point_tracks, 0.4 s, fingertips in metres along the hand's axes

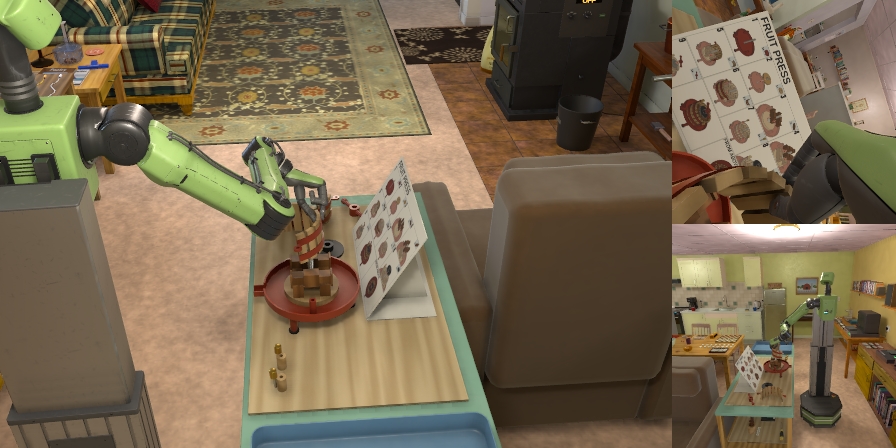R -46 -21 1808, 27 96 10, 93 -29 22, 0, tips 16 36 124, 16 54 126, 6 45 63, -10 43 56. Base. Camera 1292, -1 -82 -57
0: (304.4, 170.1, 1.797)
1: (313.6, 216.1, 1.806)
2: (320.9, 213.9, 1.811)
3 thumb: (0.016, 0.036, 0.124)
4 index: (0.016, 0.054, 0.126)
5 middle: (0.006, 0.045, 0.063)
6 ring: (-0.010, 0.043, 0.056)
base: (0.000, 0.000, 0.000)

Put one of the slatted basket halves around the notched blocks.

0: (338.7, 180.7, 1.809)
1: (342.9, 227.1, 1.811)
2: (350.5, 225.8, 1.811)
3 thumb: (0.019, 0.068, 0.108)
4 index: (0.023, 0.022, 0.108)
